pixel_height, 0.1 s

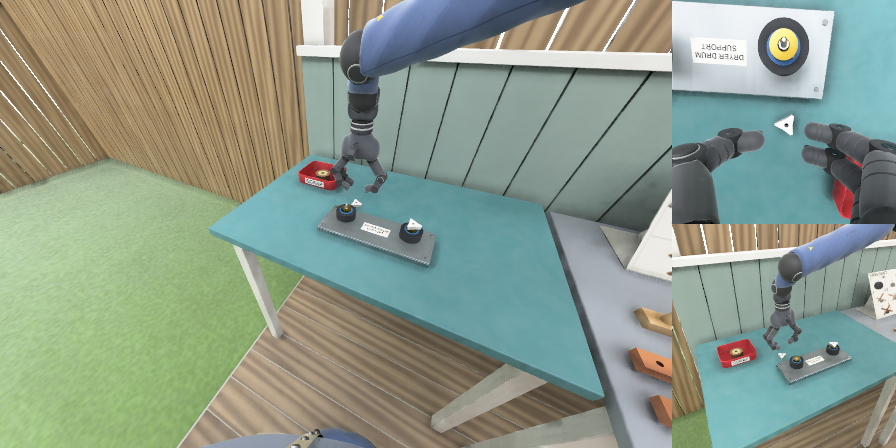R 69 384 617, 1 100 -1, -89 1 45, 44, tips 0 -34 159, 15 33 160, -15 32 160. Camera 453, 0 65 76, 100 0 0

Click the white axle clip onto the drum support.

R357194041501500500500t500500500i500500500m500500500
